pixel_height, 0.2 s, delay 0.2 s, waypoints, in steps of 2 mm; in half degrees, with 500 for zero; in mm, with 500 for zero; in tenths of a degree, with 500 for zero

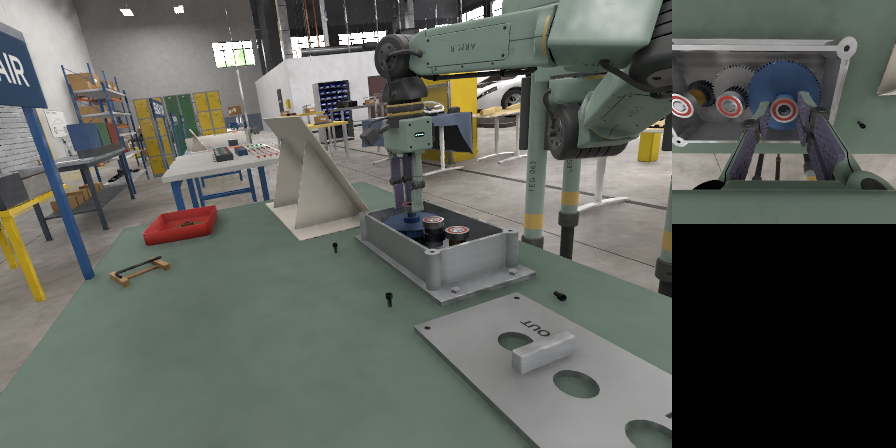R 117 186 673, 0 100 0, -33 0 94, 33. Base. Camera 1139, -4 30 95, 99 12 0

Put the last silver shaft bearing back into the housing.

R410202474500545500467 B500500500
